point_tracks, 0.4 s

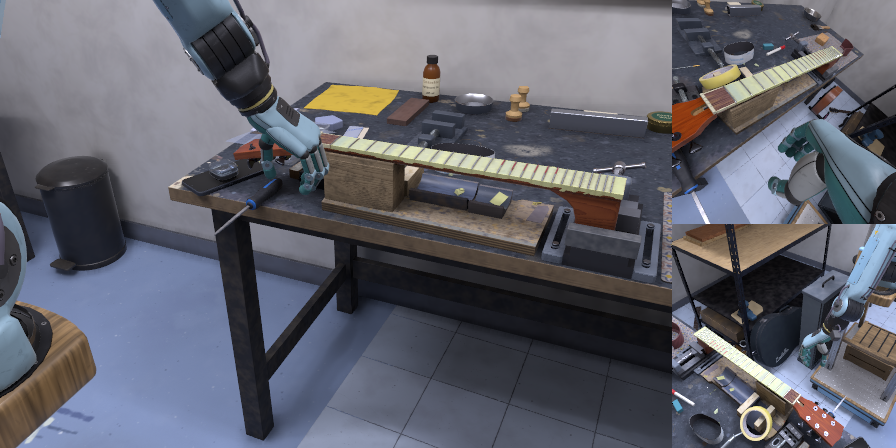R -73 -78 964, -16 71 68, 98 17 6, 38, tips 15 20 124, 21 73 126, 4 74 125, -12 74 122, -28 76 109. Camera 542, -3 -86 -50
0: (297.2, 107.7, 0.883)
1: (269.4, 169.5, 0.963)
2: (306.4, 175.9, 0.966)
3: (0.015, 0.020, 0.124)
4: (0.021, 0.073, 0.126)
5: (0.004, 0.074, 0.125)
6: (-0.012, 0.074, 0.122)
7: (-0.028, 0.076, 0.109)

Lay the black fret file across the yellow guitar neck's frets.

0: (245.3, 114.1, 0.968)
1: (240.8, 168.6, 1.062)
2: (271.4, 175.9, 1.045)
6: (-0.012, 0.073, 0.122)
7: (-0.027, 0.076, 0.109)
